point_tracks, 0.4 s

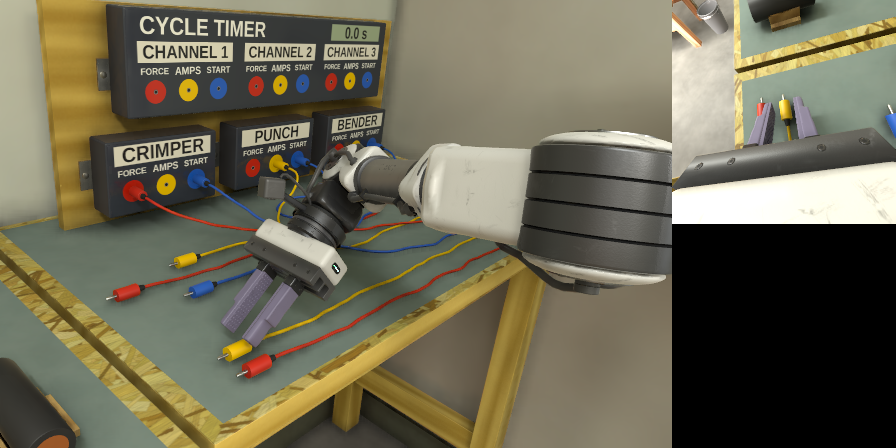R -102 113 611, -57 77 -31, -74 -31 60, 27. Base. Camera 378, 9 -92 -38
0: (306.0, 241.3, 0.647)
1: (257.1, 334.6, 0.596)
2: (229.6, 316.6, 0.625)
base: (0.000, 0.000, 0.000)

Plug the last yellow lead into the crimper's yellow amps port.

0: (305.8, 255.4, 0.655)
1: (257.4, 348.8, 0.604)
2: (230.3, 330.4, 0.632)
